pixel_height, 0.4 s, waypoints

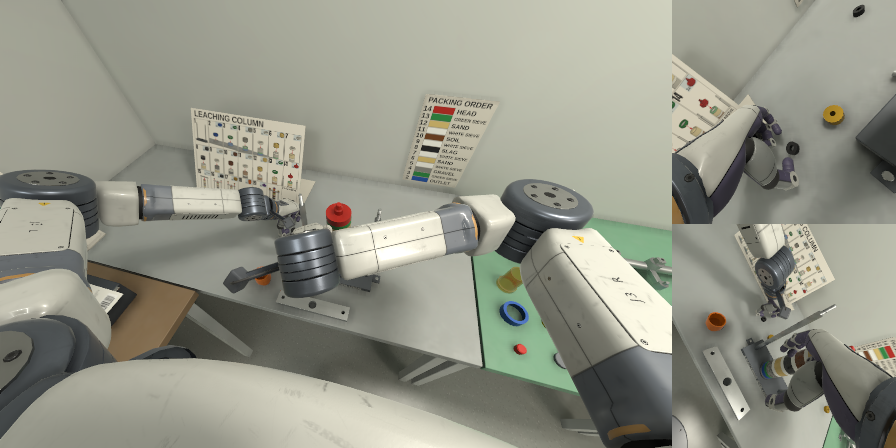R -48 448 254, 14 99 5, -25 -1 97, 73, tips 15 3 124, 24 91 126, 7 90 125, -10 41 66, -21 39 60. L -145 631 495, 0 100 0, -53 0 -85, 25, tips 16 -19 106, 16 -75 107, 6 -44 75, -10 -40 66, -22 -39 60. Base. Head 15 51. Camera 655, 0 78 63, 100 0 0

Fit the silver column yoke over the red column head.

R311299045498556517501t500500501i500500500m500500500r500500500l500500499 L292226024500500500501t500500500i499500500m500500500r500500500l500500500 B500500500
